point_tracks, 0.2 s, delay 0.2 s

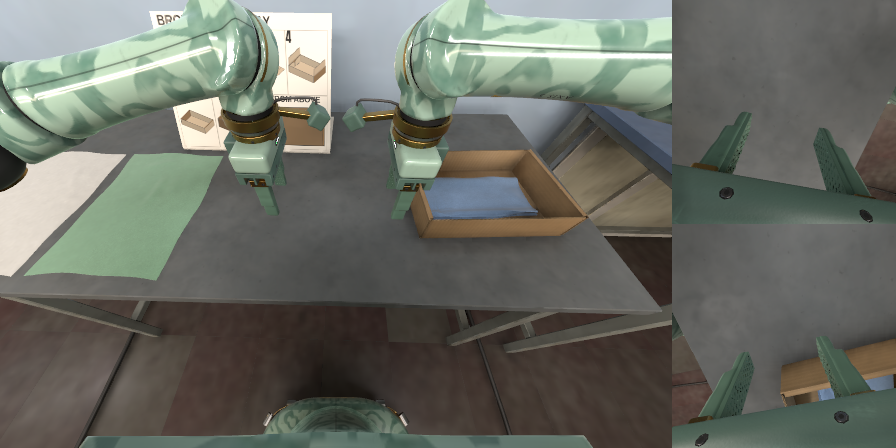R 105 -48 396, -1 58 81, 2 -81 58, 62. L -106 -55 399, 0 59 81, -4 81 -59, 62. Base. Head 0 54. Camera 399, 0 -58 -81
0: (414.7, 134.5, 0.299)
1: (397.6, 214.2, 0.372)
2: (391.5, 179.7, 0.420)
10: (256.0, 130.2, 0.301)
11: (270.3, 210.2, 0.375)
12: (279.5, 176.5, 0.423)
base: (0.000, 0.000, 0.000)
head: (-0.001, 0.949)

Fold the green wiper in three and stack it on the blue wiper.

0: (414.4, 134.5, 0.300)
1: (397.4, 214.1, 0.373)
2: (391.4, 179.7, 0.421)
10: (255.8, 130.2, 0.302)
11: (270.2, 210.1, 0.375)
12: (279.4, 176.5, 0.423)
base: (0.001, 0.126, 0.001)
